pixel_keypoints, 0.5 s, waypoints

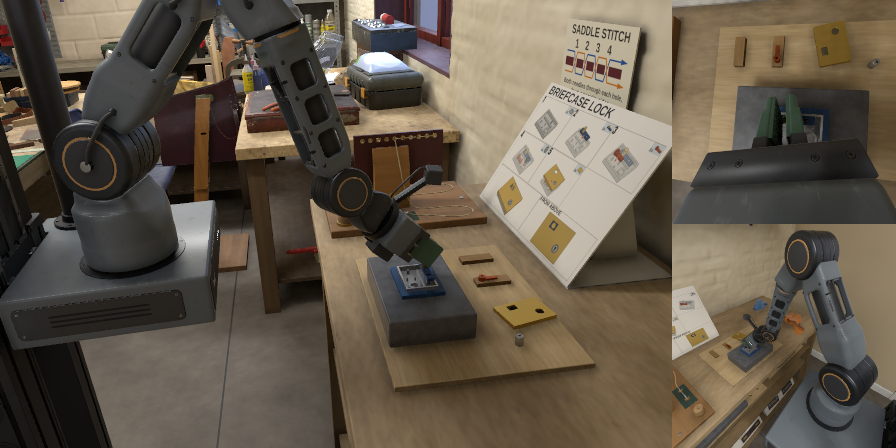R 145 44 848, 73 49 47, 31 39 -87, 9. Base. Camera 507, -5 -91 -42

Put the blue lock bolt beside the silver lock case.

R537494506586544503593553508 B500500500
